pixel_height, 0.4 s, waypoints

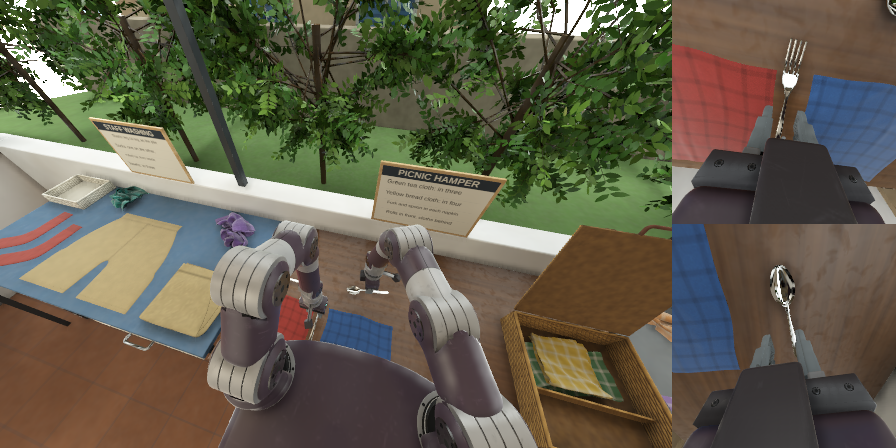R 139 876 432, -1 100 5, 8 -5 100, 32. L -80 894 331, 1 100 0, 96 -1 -28, 32. Base. Head 15 48. Camera 961, 0 75 67, 100 0 0

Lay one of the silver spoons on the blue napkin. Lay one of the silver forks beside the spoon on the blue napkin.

R364285064495497499500 L315312062500501500500 B500500500
